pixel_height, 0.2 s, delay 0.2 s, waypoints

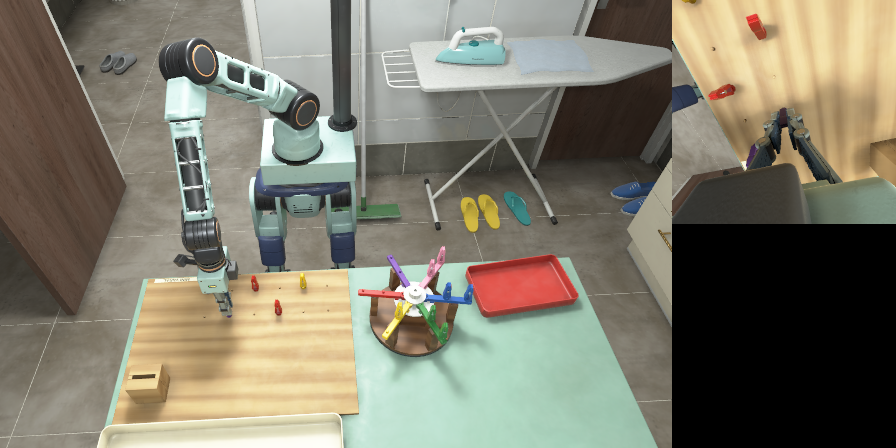R -302 1072 699, 0 100 0, 5 0 -100, 11. Base. Camera 1131, -2 74 67, 100 2 0

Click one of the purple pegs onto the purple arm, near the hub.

R227297092501500500489 B500500500
